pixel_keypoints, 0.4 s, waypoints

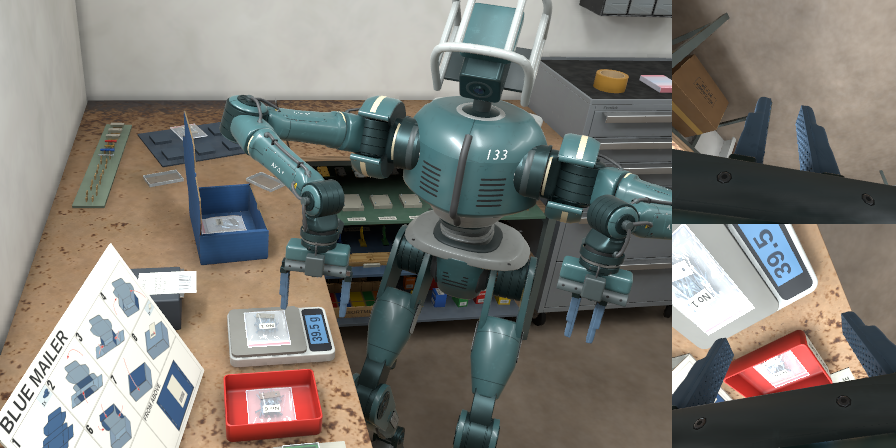R -41 150 1325, -9 94 34, 99 12 -9, 98. L 416 184 1224, -14 94 32, 92 25 -31, 24. Base. Camera 913, 6 -87 -50

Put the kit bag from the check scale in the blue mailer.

R439526527407614517468612538 L759563500 B500500500
